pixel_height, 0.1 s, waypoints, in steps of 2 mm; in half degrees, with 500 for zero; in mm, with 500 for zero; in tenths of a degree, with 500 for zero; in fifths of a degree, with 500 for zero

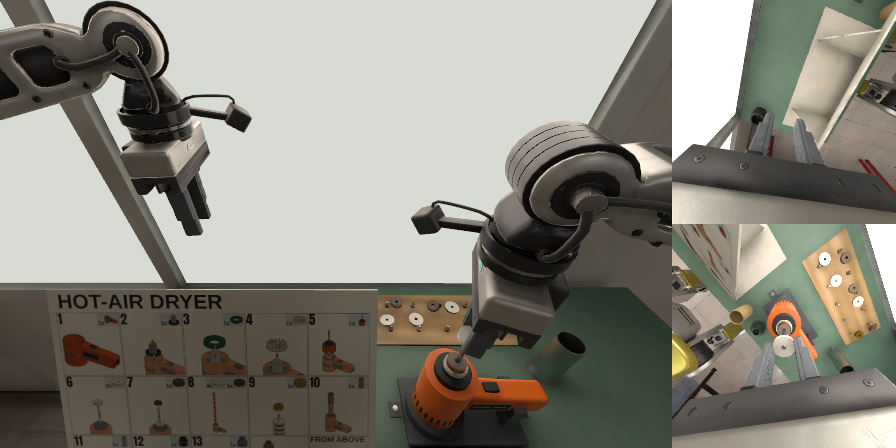R 164 298 177, 0 100 0, 37 0 93, 28. L -198 227 311, 0 100 0, 8 0 -100, 28. Base. Head 9 37. Camera 1358, 0 61 80, 100 0 0

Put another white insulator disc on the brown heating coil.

R473333529500500500490 L197218565500500499500 B500500500
